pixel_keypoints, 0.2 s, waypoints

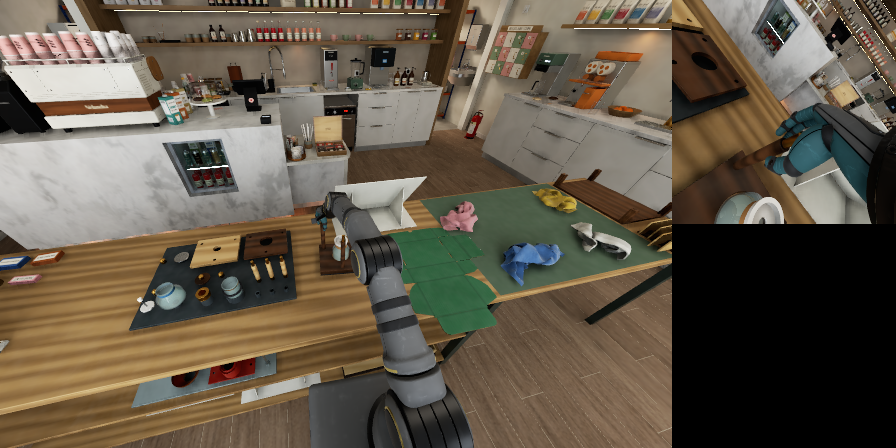R -56 5 910, -3 74 67, -40 -63 67, 31, tips 12 18 104, 20 62 105, 5 62 105. Base. Head -9 41. Camera 1571, 0 -75 -66

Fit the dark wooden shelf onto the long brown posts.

R485456477489501468481484490t500484500i500515500m500515500 B500500500 E501500
